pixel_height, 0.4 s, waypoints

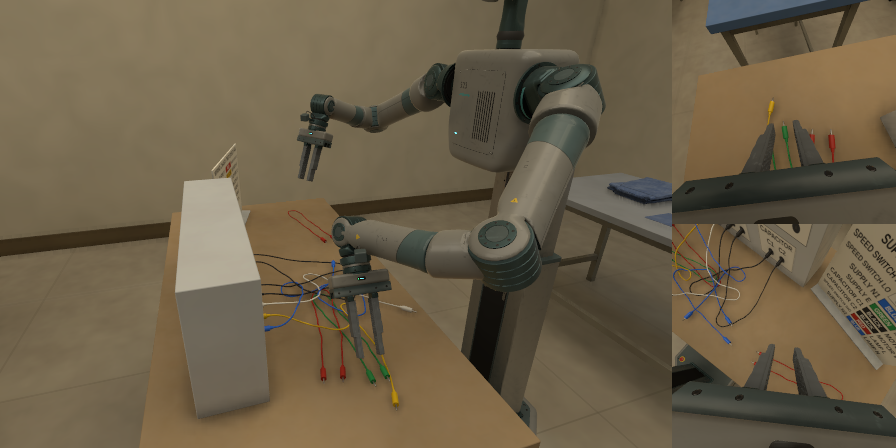R -104 401 1359, -23 94 -26, -74 0 67, 34. L 78 574 656, 16 82 -55, -96 1 -26, 34. Base. Camera 646, 0 40 92, 100 -1 0

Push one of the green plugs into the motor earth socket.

R305176245 L369354061500500500493 B500501500
